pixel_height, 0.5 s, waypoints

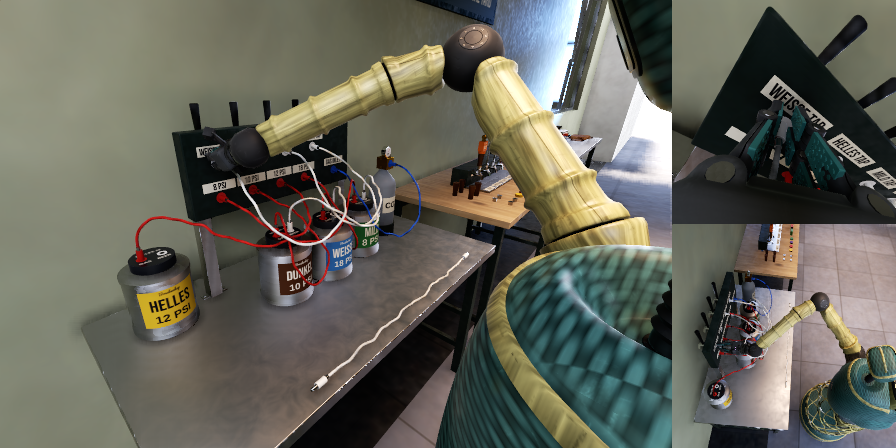R -331 189 905, -61 25 75, 63 -42 65, 14. Base. Camera 638, 0 39 92, 100 0 0

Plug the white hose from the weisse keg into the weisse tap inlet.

R216158447500500500520 B500500500
